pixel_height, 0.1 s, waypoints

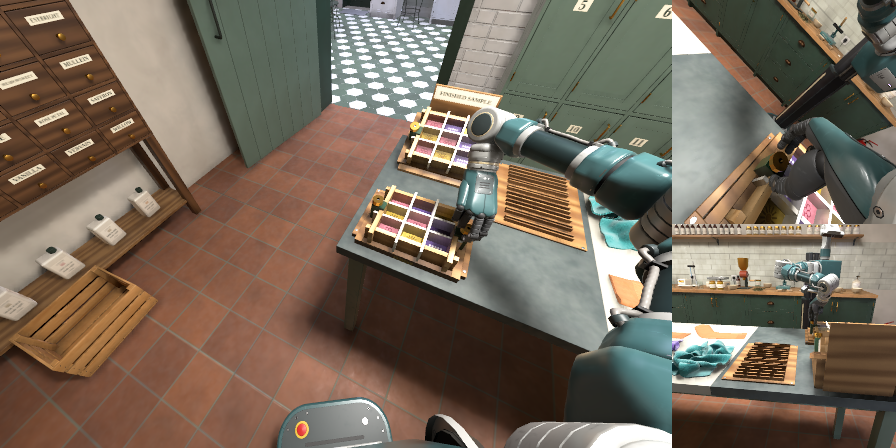R 314 464 364, 0 100 -2, -20 -1 -98, 39, tips 15 20 125, 24 73 125, 6 74 125, -10 40 66, -22 39 60. Base. Camera 557, 0 78 63, 100 0 0

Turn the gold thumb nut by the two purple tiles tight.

R468227092500500500497t500504499i500497500m500497500r500500500l500500500 B500499500
